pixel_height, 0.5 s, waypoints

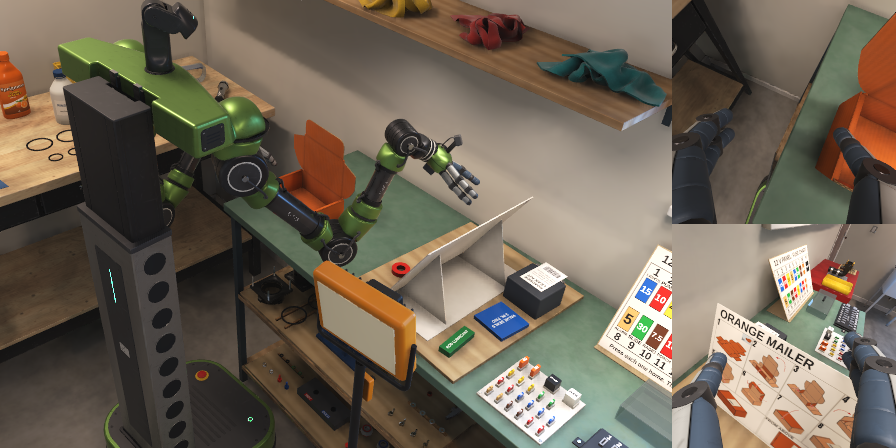R 400 970 1509, 78 51 -37, -28 -24 -93, 126, tips 0 -74 146, 12 73 147, -12 73 147. L -208 1198 2003, 28 81 51, 88 0 -48, 111, tips 0 65 146, 12 -63 147, -12 -63 147. Base. Camera 1315, 3 59 81, 100 -5 0

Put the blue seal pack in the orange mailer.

R505224331529485527500t500499500i500500499m500500499 L256155118500500500461t500481499i500522499m500523499
